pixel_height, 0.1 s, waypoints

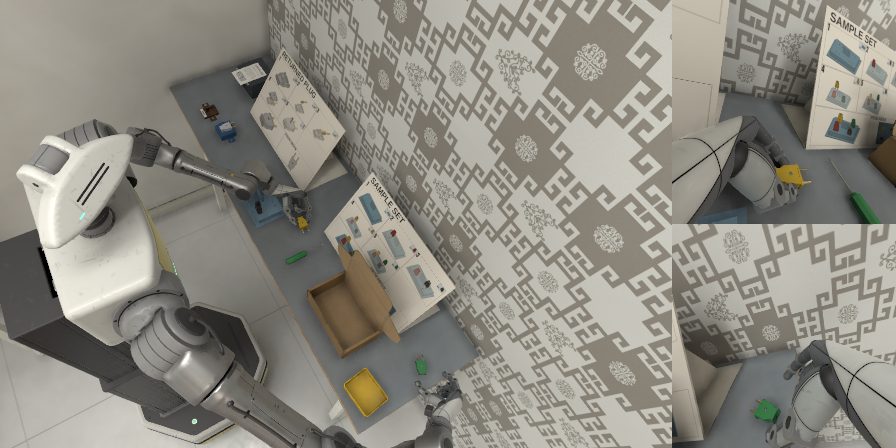R 391 1324 214, -26 65 71, 96 8 28, 46, tips 12 8 134, 17 93 135, 6 47 80, -11 43 71. L 0 1369 738, 33 61 -72, -87 -9 -48, 13, tips 15 -28 134, 17 -68 135, 7 -47 74, -11 -43 66. Base. Camera 1386, 7 88 47, 100 -8 0

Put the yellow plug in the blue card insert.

R432379062499500499500t500500500i500500500m500500500r500500499 L301219017500500500487t502483495i502517494m500500497r500499497 B500500500
